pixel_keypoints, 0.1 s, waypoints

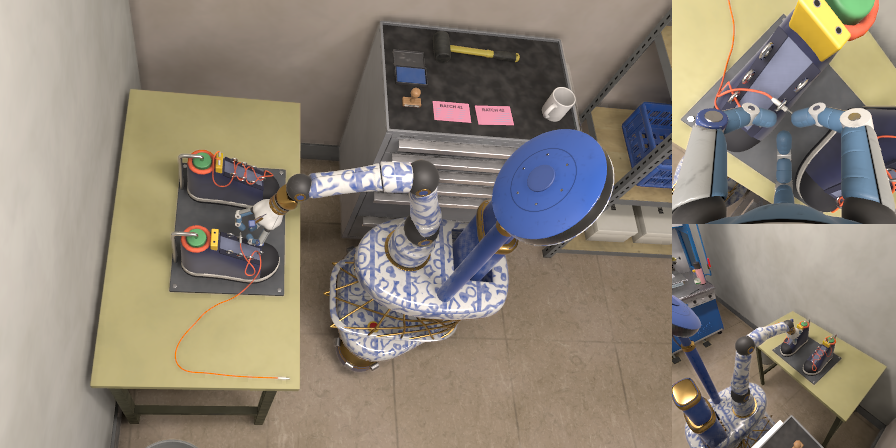R -259 24 1969, -65 48 59, -28 -87 40, 20, tips 0 -18 133, 15 9 133, -16 9 133. Base. Camera 1962, 17 -43 -89

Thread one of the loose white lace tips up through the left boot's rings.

R434480501411517501409504501t500502499i500500500m500500499 B500500500
